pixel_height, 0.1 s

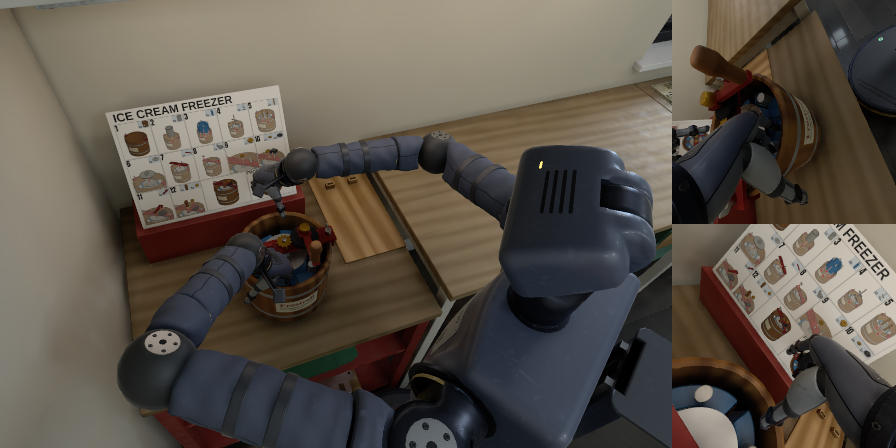R -123 847 741, -2 100 0, -71 -1 71, 69, tips 15 -11 123, 15 104 124, 6 44 74, -10 40 66, -21 39 60. L -102 896 510, -29 95 -6, -73 -26 -63, 69, tips 15 10 123, 15 -104 124, 6 -44 74, -9 -40 66, -21 -39 60. Base. Camera 1063, 5 78 62, 100 -6 0

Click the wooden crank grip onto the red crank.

R267200216500500500499t500500500i500500500m500500500r500500499l500500500 L268289163500500500501t500500500i500500500m500500501r500500500l500500500 B500500500
